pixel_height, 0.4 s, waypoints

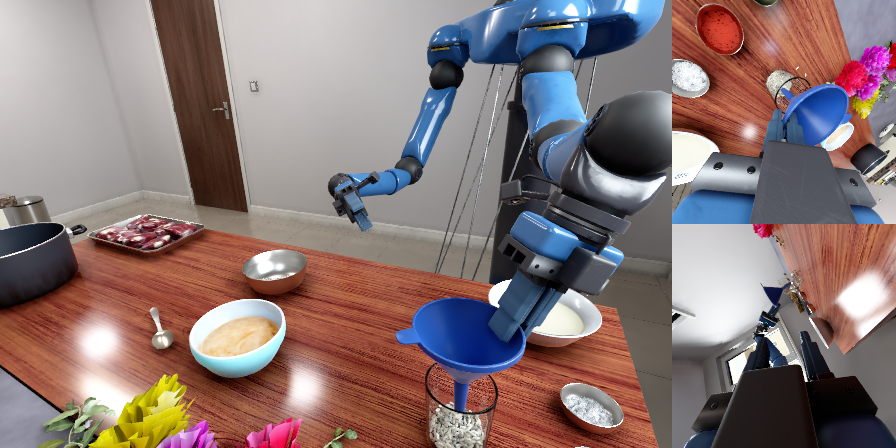R 43 294 777, 21 6 -98, 36 92 13, 45. L 177 261 317, -42 91 -3, -90 -42 -13, 8. Camera 422, -2 37 93, 100 6 0

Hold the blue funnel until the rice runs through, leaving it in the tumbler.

R360215128 L506324160497500500492
